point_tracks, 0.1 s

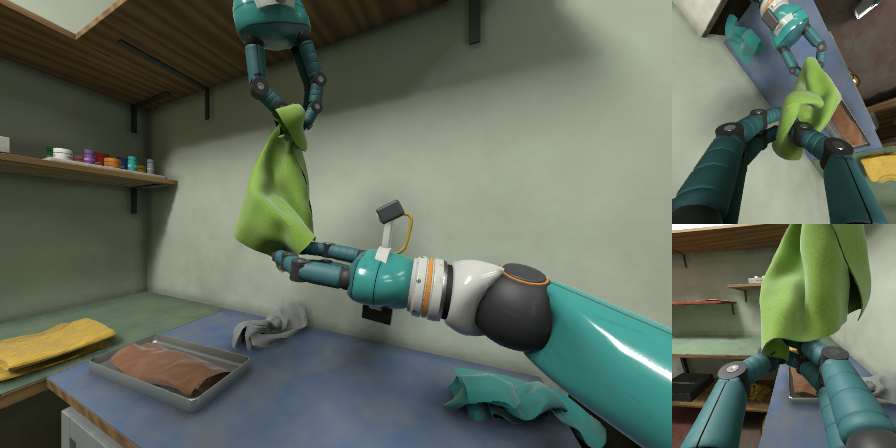R -59 42 294, -93 -13 35, 35 -3 94, 0, tips 0 -5 146, 12 5 148, -12 3 146. L -53 -143 320, 21 94 26, -86 31 -41, 0, tips 0 9 147, 12 -9 148, -12 -8 147. Base. Head 26 0. Camera 1117, 0 -100 0
0: (384.3, 277.5, 0.253)
1: (282.5, 258.0, 0.285)
2: (291.3, 255.4, 0.304)
3: (0.000, -0.005, 0.146)
4: (0.012, 0.005, 0.148)
5: (-0.012, 0.003, 0.146)
10: (270.0, 11.6, 0.289)
11: (288.1, 117.6, 0.316)
12: (302.1, 115.8, 0.324)
13: (0.000, 0.009, 0.147)
14: (0.012, -0.009, 0.148)
15: (-0.012, -0.008, 0.147)
base: (0.000, 0.000, 0.000)
head: (0.449, 0.000)

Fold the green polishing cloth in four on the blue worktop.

0: (396.6, 256.4, 0.246)
1: (291.0, 253.5, 0.281)
2: (299.5, 251.3, 0.299)
3: (0.000, 0.019, 0.132)
4: (0.012, -0.014, 0.137)
5: (-0.012, -0.014, 0.138)
10: (259.5, 24.0, 0.297)
11: (279.8, 125.3, 0.321)
12: (293.9, 122.9, 0.328)
13: (0.000, -0.016, 0.134)
14: (0.012, 0.011, 0.139)
15: (-0.012, 0.010, 0.139)
